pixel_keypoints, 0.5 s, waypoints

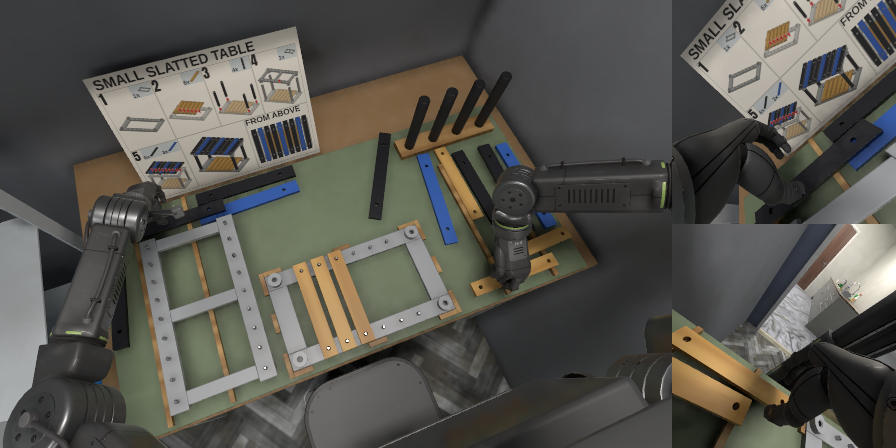R 340 92 788, -2 37 93, 25 90 -36, 35, tips 13 15 105, 20 63 106, 5 63 105, -9 34 55, -18 33 50. L -370 -29 816, -2 38 92, 35 87 -35, 38, tips 13 -14 104, 20 -65 105, 6 -64 105, -9 -34 55, -19 -34 49. Base. Camera 847, 2 -38 -92

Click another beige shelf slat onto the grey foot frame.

R698552510662559507676596508t500500500i500499500m500500500r500500500l501500499 L300437500328494501323463498t500500500i500500500m500500500r500500500l500500500 B500500500
